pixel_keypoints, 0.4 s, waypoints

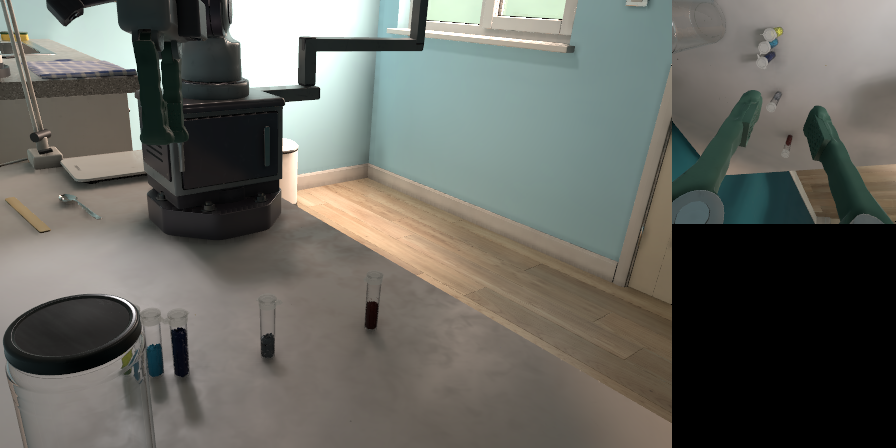R -172 -96 549, 2 98 19, -1 -19 98, 40. Camera 371, 4 -92 -38

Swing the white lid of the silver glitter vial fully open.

R337218462362413486348404475
